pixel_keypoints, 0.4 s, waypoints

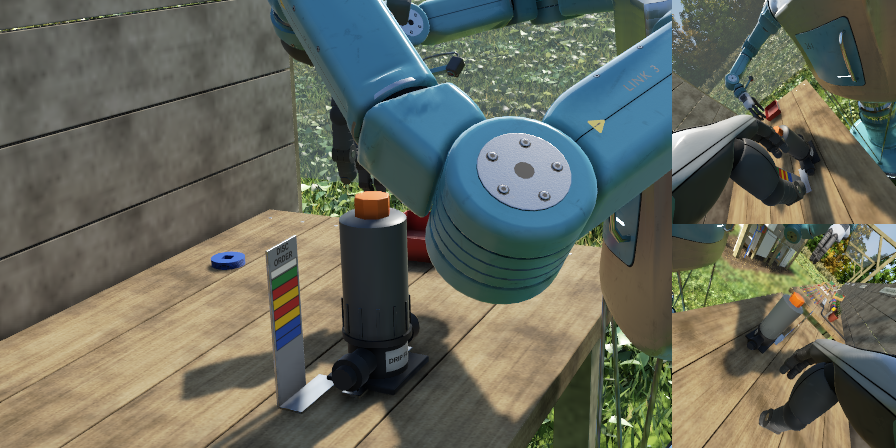R 73 -63 1321, 5 95 30, -42 29 -86, 61, tips 15 11 125, 21 86 126, 4 88 125. L 18 -59 857, 5 96 29, -28 29 -92, 47, tips 16 -18 124, 21 -79 125, 4 -81 125. Base. Camera 509, -5 -95 -30

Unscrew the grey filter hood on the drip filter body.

R547307500561420503538445497t500494500i500503500m500501500 L522214587496405601555388568t499504500i500498500m500501501 B500500500
